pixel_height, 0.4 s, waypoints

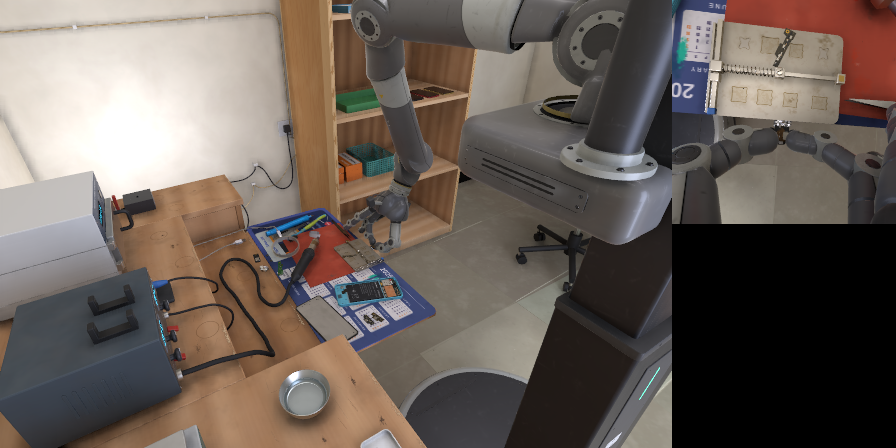R 87 654 920, -39 91 -17, -51 -5 86, 6, tips 0 -18 158, 30 110 169, 0 12 160, -30 105 171. Camera 662, -2 53 85, 100 4 0

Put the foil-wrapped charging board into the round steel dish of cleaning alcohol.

R376243010502501497494t500503498i500496502m500495498r500496502
